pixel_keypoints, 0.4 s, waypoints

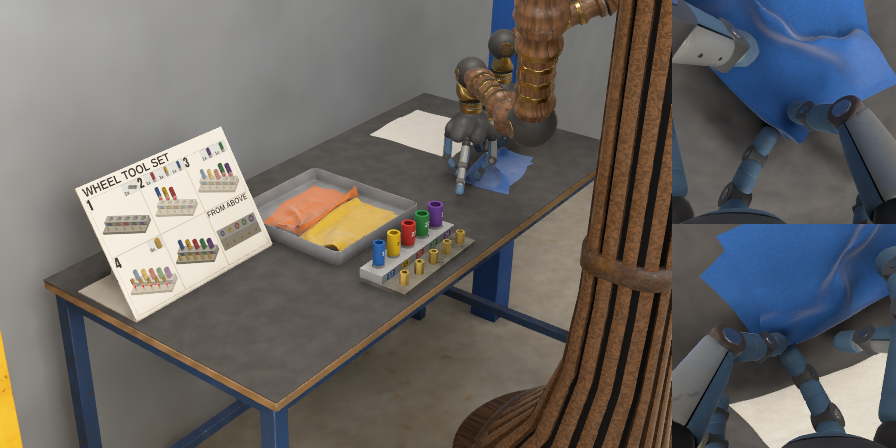R 449 -231 2821, 0 88 47, -94 -15 30, 0, tips 0 -9 175, 115 0 177, 0 8 173, -116 0 177. L 356 -134 2678, 4 89 46, 96 10 -28, 23, tips 0 19 179, 144 0 160, 0 -24 180, -146 0 158. Base. Camera 1166, 0 -88 -47

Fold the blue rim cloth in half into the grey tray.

R661316500662377500653375500t500516489i500500500m500478484r500500500 L635364500640427500630426499t500492500i502500498m500509500r500500500 B500500500
